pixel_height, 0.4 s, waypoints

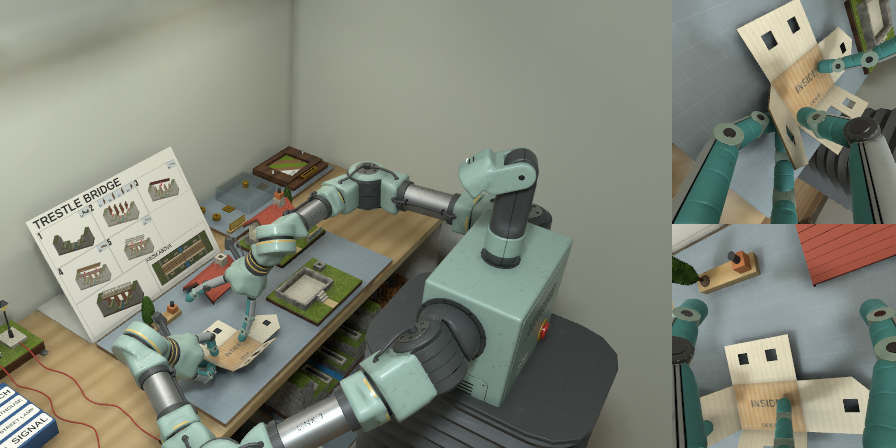R -192 1062 1180, -48 87 10, 86 46 21, 142, tips 0 -82 147, 71 41 147, -71 41 147. L -206 1075 1020, 38 73 57, 40 -69 61, 11, tips 0 23 147, 9 -5 147, -7 -4 147. Base. Camera 1134, 3 57 82, 100 -5 0

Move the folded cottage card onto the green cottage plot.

R225307065504499500500t500500500m501508498 L206363056500500500489t500492498i492504496m508504496 B500500500
